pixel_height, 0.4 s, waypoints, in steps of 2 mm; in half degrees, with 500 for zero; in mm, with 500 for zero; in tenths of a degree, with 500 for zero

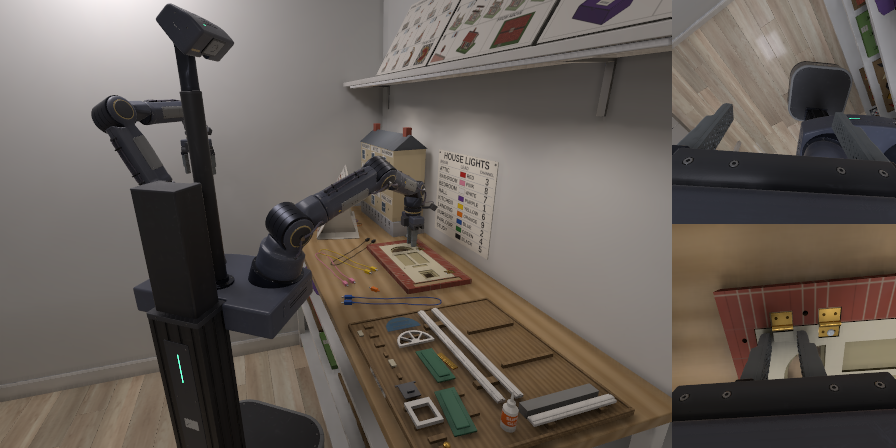R 293 559 1388, 0 100 0, 26 0 -97, 28. L -533 241 1399, 0 100 0, 94 0 -34, 110. Base. Camera 1471, -1 32 95, 100 3 0

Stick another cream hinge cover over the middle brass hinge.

R411238464500500500508 L199170615 B500500500
